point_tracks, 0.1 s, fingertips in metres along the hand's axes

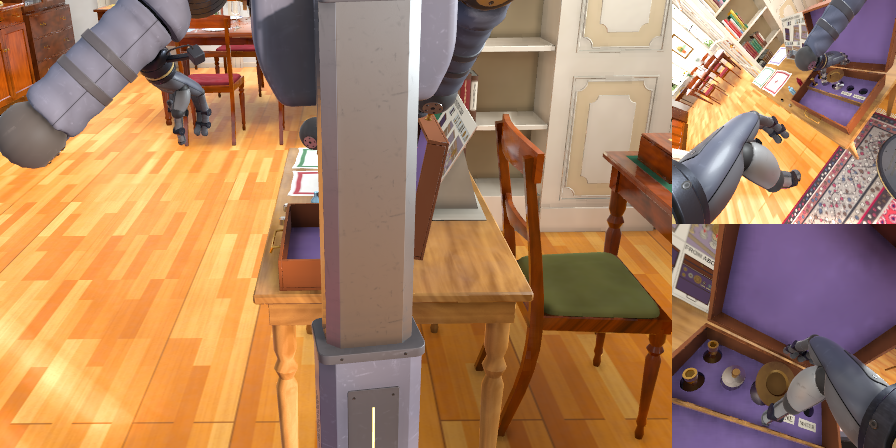R 71 -45 1675, 6 86 51, 100 -1 -9, 96, tips 14 -9 124, 21 103 125, 4 102 125, -13 103 122, -28 102 104. L -285 -179 1380, 2 92 38, -38 36 -85, 52, tips 15 -13 125, 23 -81 126, 6 -80 125, -10 -40 66, -22 -39 59. Base. Camera 742, -2 -92 -39
0: (362.7, 158.8, 1.613)
1: (340.5, 204.6, 1.680)
2: (389.0, 203.9, 1.669)
3 thumb: (0.014, -0.009, 0.124)
4 index: (0.021, 0.103, 0.125)
5 middle: (0.004, 0.102, 0.125)
6 ring: (-0.013, 0.103, 0.122)
7 little: (-0.028, 0.102, 0.104)
10: (184.3, 70.7, 1.334)
11: (179.9, 136.8, 1.349)
12: (200.4, 127.6, 1.410)
13 thumb: (0.015, -0.013, 0.125)
14 index: (0.023, -0.081, 0.126)
15 middle: (0.006, -0.080, 0.125)
16 ring: (-0.010, -0.040, 0.066)
17 little: (-0.022, -0.039, 0.059)
base: (0.000, 0.000, 0.000)

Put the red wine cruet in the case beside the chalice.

0: (360.6, 151.7, 1.602)
1: (337.9, 199.0, 1.664)
2: (386.7, 197.1, 1.660)
3 thumb: (0.015, -0.009, 0.124)
4 index: (0.021, 0.103, 0.126)
5 middle: (0.004, 0.101, 0.125)
7 little: (-0.028, 0.102, 0.103)
10: (184.4, 70.7, 1.333)
11: (180.0, 136.8, 1.349)
12: (200.4, 127.6, 1.410)
13 thumb: (0.015, -0.014, 0.125)
15 middle: (0.006, -0.081, 0.125)
17 little: (-0.021, -0.039, 0.059)
